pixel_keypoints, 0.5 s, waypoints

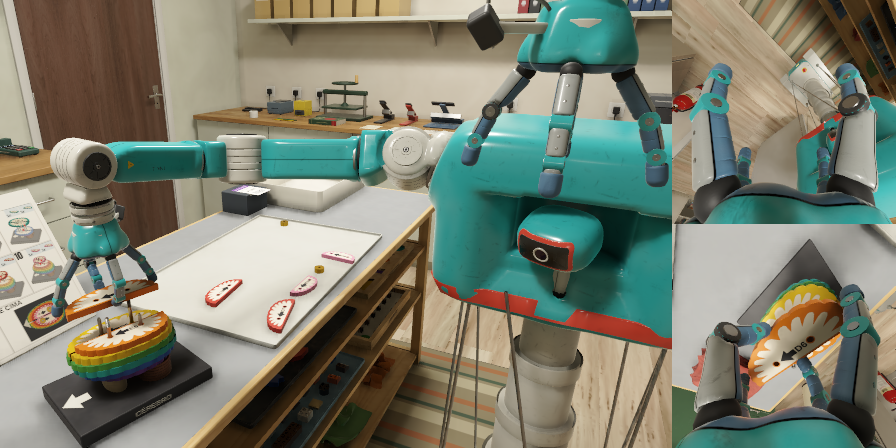R -368 111 776, -1 94 35, 75 24 -62, 43, tips 0 -28 122, 76 0 122, 0 29 122, -76 0 121. L 189 -52 412, -1 94 35, -89 -16 42, 126, tips 0 73 123, 73 0 123, 0 -73 123, -73 0 123. Base. Camera 550, 1 -94 -35

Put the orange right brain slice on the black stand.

R262513509268608503282623514t500533480i500500500m500454466r500500500 B500500500
